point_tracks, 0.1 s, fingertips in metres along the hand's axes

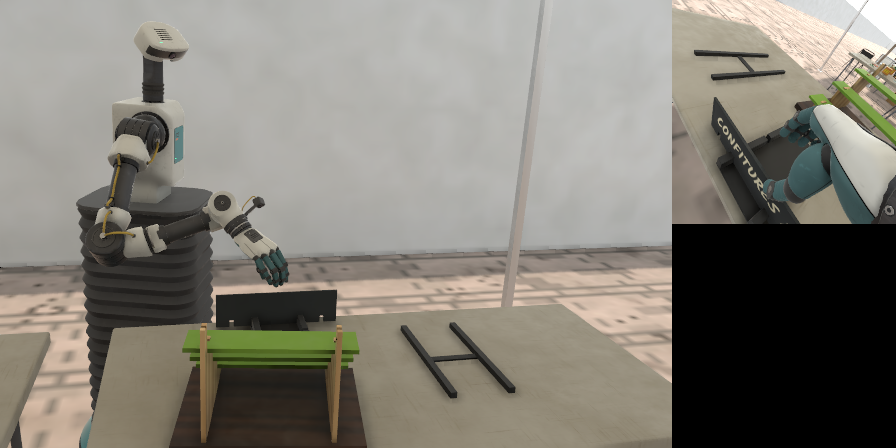R -162 136 1649, 23 92 33, 72 7 -69, 62, tips 15 8 124, 21 85 125, 4 85 126, -13 85 122, -28 87 109. Base. Camera 746, 5 -96 -28
0: (259.8, 233.3, 1.610)
1: (262.3, 273.6, 1.678)
2: (282.8, 277.6, 1.621)
3 thumb: (0.015, 0.008, 0.124)
4 index: (0.021, 0.085, 0.125)
5 middle: (0.004, 0.085, 0.126)
6 ring: (-0.013, 0.085, 0.122)
7 little: (-0.028, 0.087, 0.109)
base: (0.000, 0.000, 0.000)

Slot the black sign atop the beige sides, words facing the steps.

0: (260.3, 238.3, 1.634)
1: (266.7, 278.1, 1.697)
2: (284.4, 279.5, 1.654)
3 thumb: (0.015, 0.018, 0.124)
4 index: (0.021, 0.080, 0.125)
5 middle: (0.004, 0.082, 0.125)
